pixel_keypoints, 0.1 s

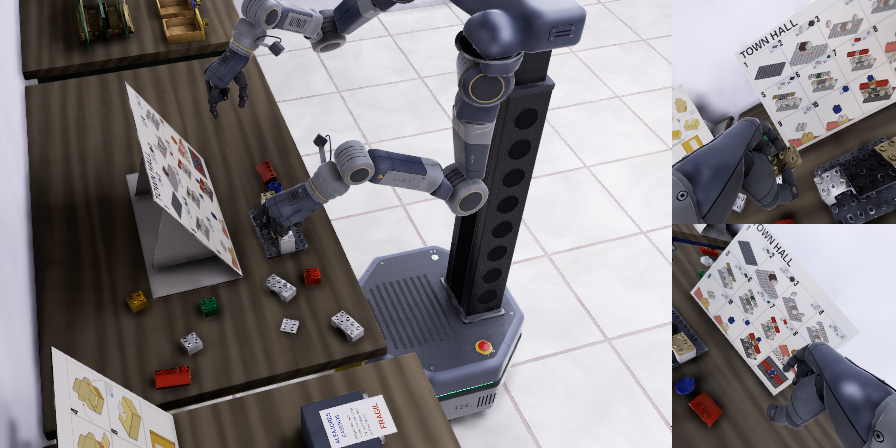R -250 -269 1817, -1 73 69, -80 41 -44, 35, tips 15 12 124, 15 81 126, 6 44 75, -9 40 66, -21 39 59. L -124 11 1637, -24 63 74, 92 -10 39, 16, tips 17 -25 107, 17 -67 108, 6 -45 63, -11 -43 56, -22 -42 51. Base. Camera 1243, 1 -72 -69

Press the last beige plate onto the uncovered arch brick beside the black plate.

R388260500403319501381333499t500499500i500500500m499500500r500500500l499500499 L449445521451503516442506521t500497498i501506498m500500500r500500500l500500500 B500500500
